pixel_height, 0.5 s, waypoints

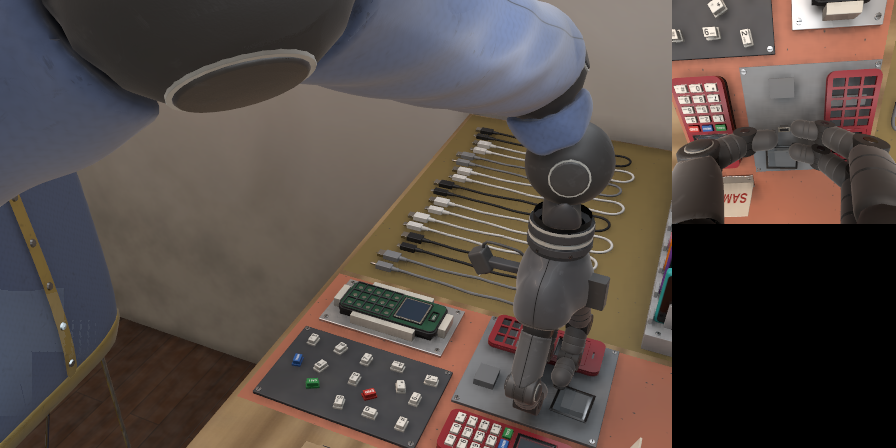R 222 561 598, 5 100 -3, 54 0 84, 13, tips 0 -19 158, 15 17 160, -15 17 160. Camera 573, 0 52 86, 100 -1 0

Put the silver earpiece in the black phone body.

R540387012500500500493t500502500i500497500m500492500
